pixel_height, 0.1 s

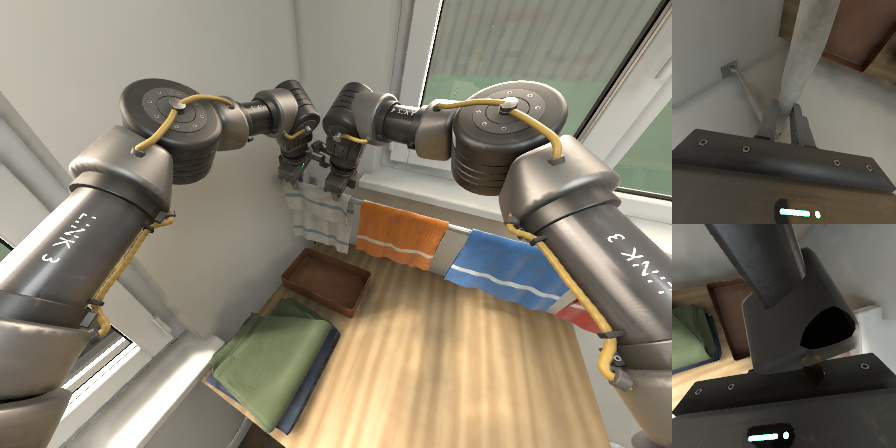R 6 350 573, -9 89 45, 43 -37 82, 18. L -122 350 639, -9 89 45, -43 37 -83, 18. Base. Head 3 39. Camera 743, 0 63 78, 100 0 0

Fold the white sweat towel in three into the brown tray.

R337192397500500500497 L297181397501500500498 B500500500
